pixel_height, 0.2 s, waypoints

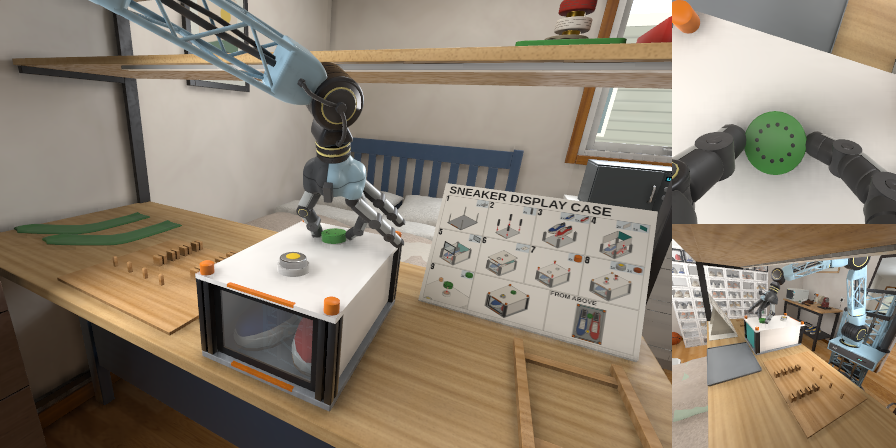R 15 231 665, 9 91 40, 98 -1 -19, 47, tips 0 -44 180, 30 125 157, 0 27 178, -30 125 157. Base. Camera 421, 2 31 95, 100 -6 0

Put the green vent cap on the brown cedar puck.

R336229190500500500533t500477497i500501500m500513500r500500500 B500500500
